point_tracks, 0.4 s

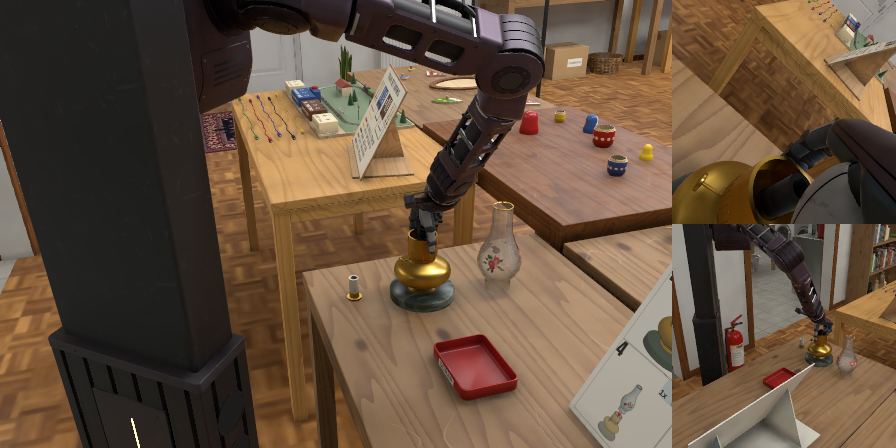R 173 30 1186, 5 90 44, -24 -42 88, 64, tips 12 1 104, 20 78 105, 5 78 105, -8 34 55, -18 33 50. Base. Camera 684, -5 -90 -44
0: (423.9, 182.2, 1.133)
1: (430.8, 248.1, 1.149)
2: (415.1, 229.2, 1.223)
3: (0.012, 0.001, 0.104)
4: (0.020, 0.078, 0.105)
5: (0.005, 0.078, 0.105)
6: (-0.008, 0.034, 0.055)
7: (-0.018, 0.033, 0.050)
base: (0.000, 0.000, 0.000)

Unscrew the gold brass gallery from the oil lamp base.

0: (423.8, 182.0, 1.133)
1: (429.8, 246.8, 1.153)
2: (415.8, 230.1, 1.219)
3: (0.012, 0.006, 0.104)
4: (0.020, 0.074, 0.105)
5: (0.006, 0.073, 0.105)
